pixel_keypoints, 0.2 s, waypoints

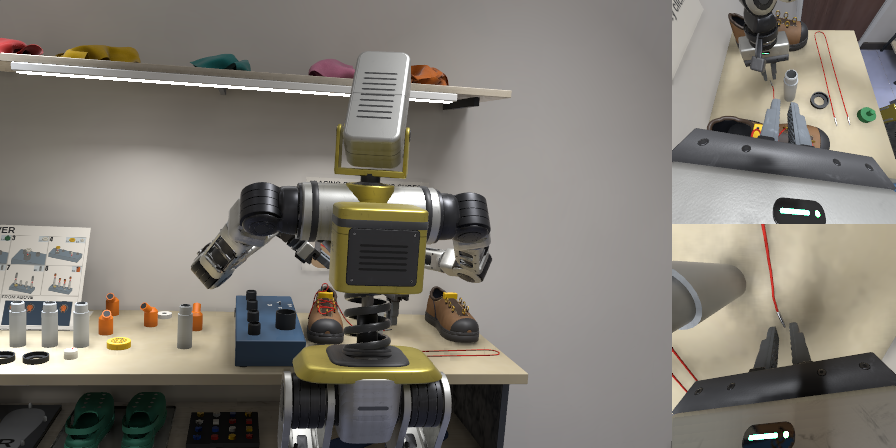R 167 290 1892, -6 99 13, -36 -14 92, 17. L -3 125 1795, 75 63 21, 1 30 -95, 12. Base. Camera 554, 6 -99 -13

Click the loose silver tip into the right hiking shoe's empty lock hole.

R557595501557655501551649501 L466525500 B500500500
